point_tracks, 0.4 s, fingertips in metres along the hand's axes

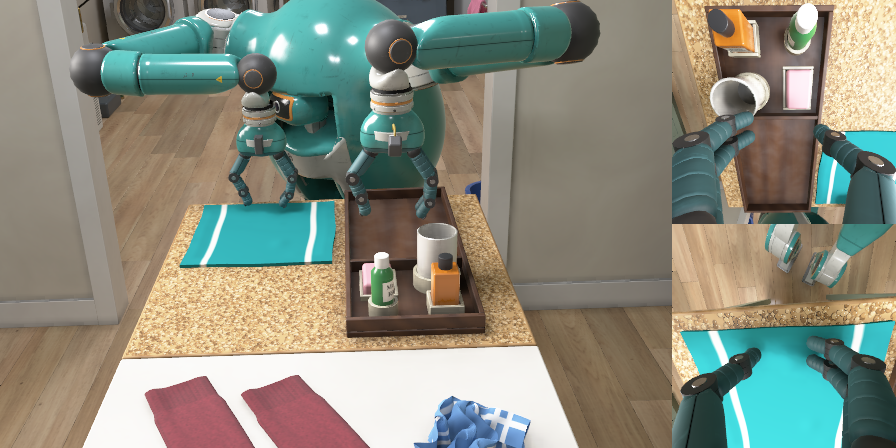R -132 -50 1494, 3 91 42, 100 -2 -3, 50, tips 0 -34 146, 12 33 147, -12 33 147. L 85 -27 1177, 4 91 41, -100 1 7, 65, tips 0 42 145, 12 -41 147, -12 -40 146. Base. Camera 1398, -4 -91 -42
0: (260.0, 135.3, 1.443)
1: (246.2, 196.7, 1.495)
2: (283.3, 195.8, 1.492)
3 thumb: (0.000, -0.034, 0.146)
4 index: (0.012, 0.033, 0.147)
5 middle: (-0.012, 0.033, 0.147)
10: (391.2, 126.7, 1.128)
11: (363.4, 205.2, 1.180)
12: (421.2, 204.4, 1.174)
13 thumb: (0.000, 0.042, 0.145)
14 index: (0.012, -0.041, 0.147)
15 middle: (-0.012, -0.040, 0.146)
base: (0.000, 0.000, 0.000)

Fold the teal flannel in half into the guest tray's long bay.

0: (260.0, 135.3, 1.444)
1: (246.0, 196.7, 1.495)
2: (283.4, 195.8, 1.492)
10: (328.7, 121.0, 1.163)
11: (304.3, 197.5, 1.214)
12: (360.4, 196.3, 1.209)
13 thumb: (0.000, 0.041, 0.145)
